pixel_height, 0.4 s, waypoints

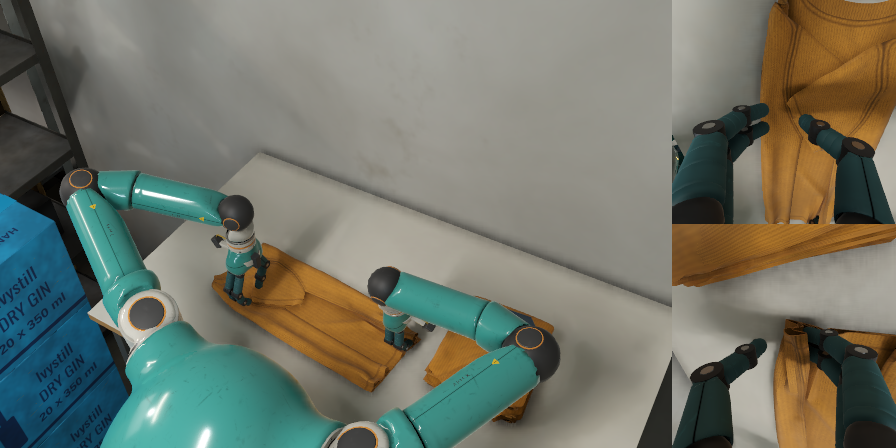R 95 1294 1007, 22 93 30, -55 37 -75, 38, tips 0 -28 146, 12 27 147, -12 27 147. L -247 1264 1103, 0 100 1, 60 -1 80, 32, tips 0 25 146, 12 -25 147, -12 -24 147. Camera 1327, -3 70 72, 100 5 0

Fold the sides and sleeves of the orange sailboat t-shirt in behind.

R410327033500500500501t500499500i500500500m500500500 L257278091500500500499t500501500i500500500m500500500
